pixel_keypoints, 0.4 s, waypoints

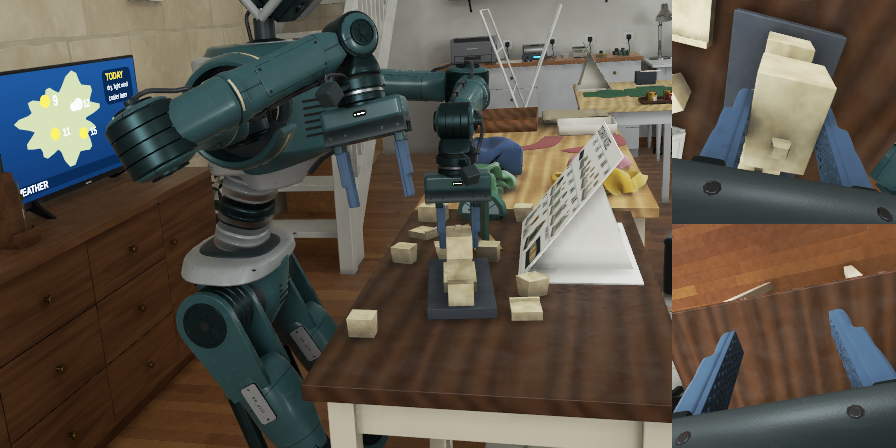R 59 -41 1034, 20 98 2, -94 18 30, 66. L 214 28 1351, 7 96 26, -99 3 14, 44. Base. Camera 522, -7 -96 -26

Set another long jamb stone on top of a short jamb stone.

R525322500 L619426501605528501637526501
